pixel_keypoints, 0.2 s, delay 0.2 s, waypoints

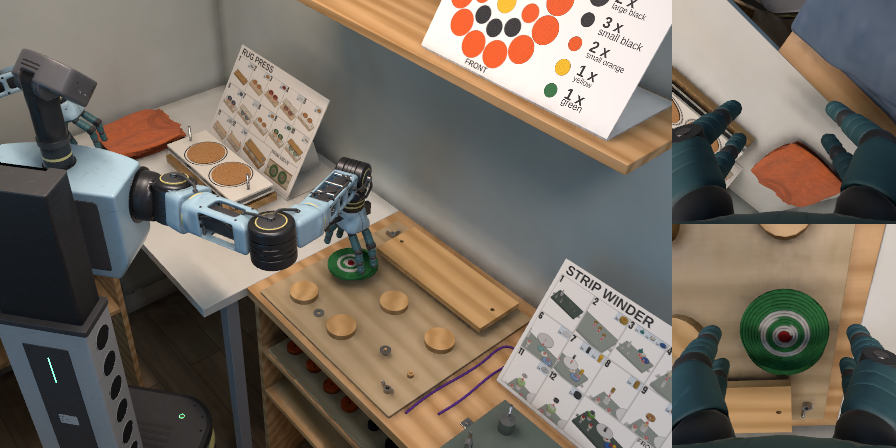R 34 63 1803, -1 78 62, -60 -51 62, 112, tips 18 -66 131, 19 66 131, -19 67 131, -19 -66 131. L -667 -214 2010, 30 76 58, -94 11 34, 77, tips 19 47 131, 19 -47 131, -19 -47 131, -19 47 131. Base. Camera 1257, 1 -78 -63

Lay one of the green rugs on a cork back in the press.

R513496511i500501500m500501500r500499500 L228321500234382501266373499t500501500i500500500m500500500r500499500 B500500500
